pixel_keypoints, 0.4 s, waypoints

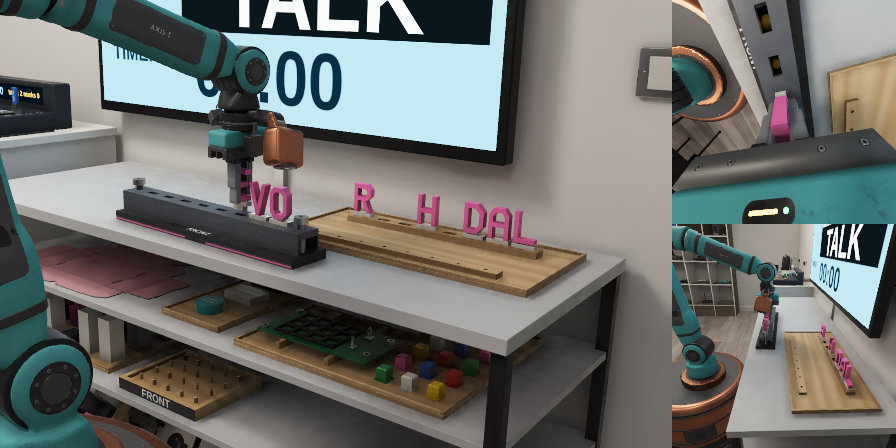R -174 -52 1443, -3 97 25, 63 -18 75, 13. Base. Camera 416, 3 -97 -25

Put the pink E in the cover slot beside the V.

R404362501400461504407459497 B500500500
